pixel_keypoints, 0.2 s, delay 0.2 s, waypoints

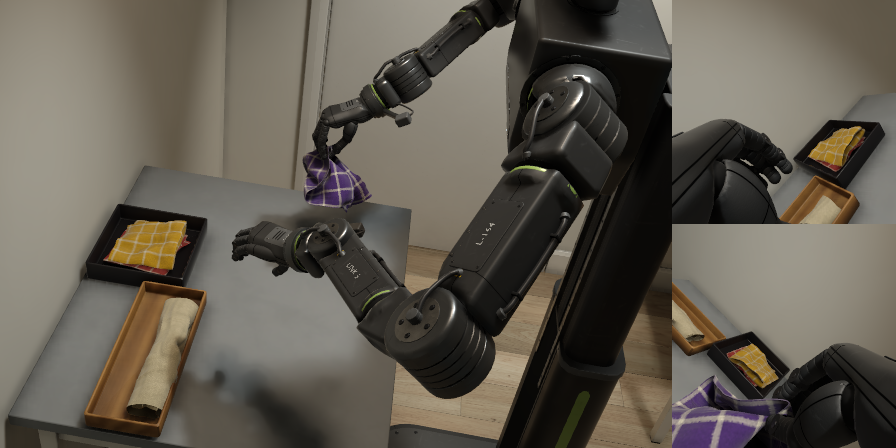R -15 -132 1558, -31 80 51, -94 -19 -29, 0, tips 14 36 103, 19 47 105, 4 44 104, -11 40 103, -23 43 92. L -115 55 1322, -30 50 82, 77 63 -11, 43, tips 12 -11 104, 18 -67 105, 3 -68 105, -11 -68 102, -23 -70 92. Base. Camera 1111, 11 -77 -63

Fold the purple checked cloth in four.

R491301463474391463464388462t501514494i498489496m499499499r500500500l500500500 L452509507448581507421546507t500500500i500501500m500501500r500500500l500501500 B499500500
